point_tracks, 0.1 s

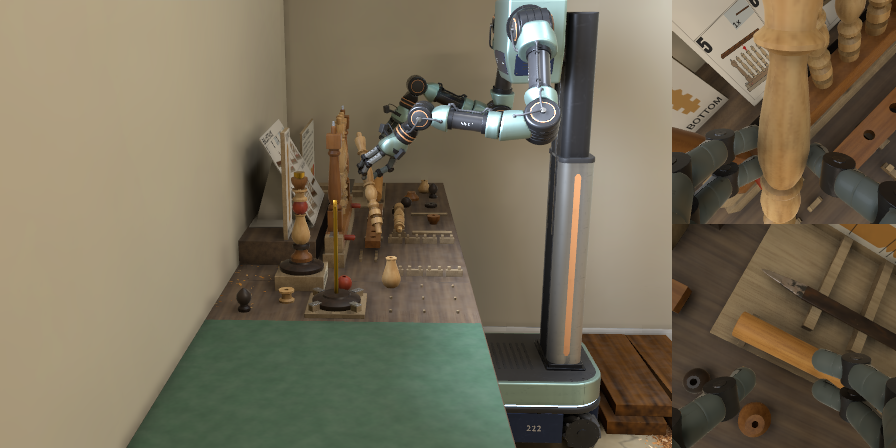R 191 -289 2845, -41 88 25, -41 -42 81, 38, tips 0 -28 145, 12 27 146, -12 27 146. L 95 -143 2244, -59 65 47, 71 16 69, 25, tips 0 22 145, 12 -22 146, -12 -20 146. Base. Camera 681, -1 -96 -26
0: (401.7, 113.5, 2.815)
1: (391.2, 146.3, 2.822)
2: (383.9, 140.9, 2.869)
3: (0.000, -0.028, 0.145)
4: (0.012, 0.027, 0.146)
5: (-0.012, 0.027, 0.146)
10: (394.4, 143.7, 2.188)
11: (373.4, 174.6, 2.259)
12: (362.6, 171.5, 2.228)
13: (0.000, 0.022, 0.145)
14: (0.012, -0.022, 0.146)
15: (-0.012, -0.020, 0.146)
base: (0.000, 0.000, 0.000)

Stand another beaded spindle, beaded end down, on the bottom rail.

0: (401.6, 113.4, 2.815)
1: (390.1, 145.9, 2.819)
2: (384.8, 141.2, 2.871)
10: (392.0, 139.5, 2.188)
11: (366.3, 166.2, 2.260)
12: (359.6, 164.6, 2.236)
13: (0.000, -0.002, 0.134)
14: (0.012, -0.003, 0.140)
15: (-0.012, -0.001, 0.139)
